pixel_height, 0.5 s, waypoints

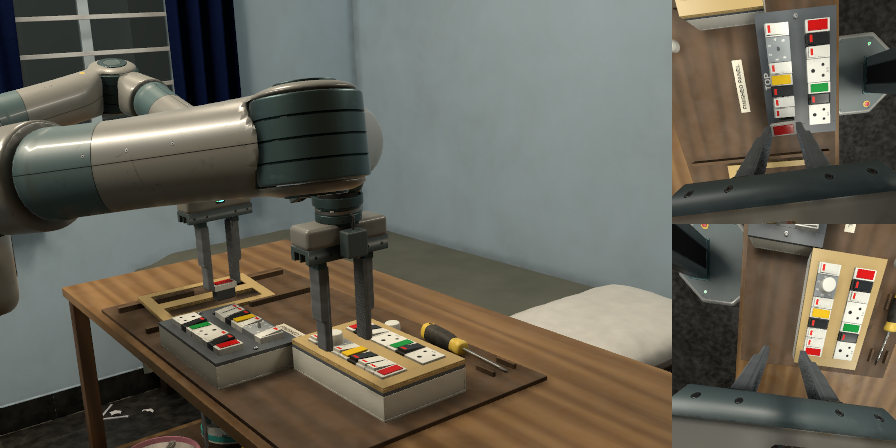R -12 408 1050, 0 100 0, 84 0 55, 55. L -238 426 1417, 0 100 0, -81 0 -59, 44. Base. Camera 544, -1 23 97, 100 6 0

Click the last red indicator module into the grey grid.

R344334136500500500500 L219282112500506500491 B500500500
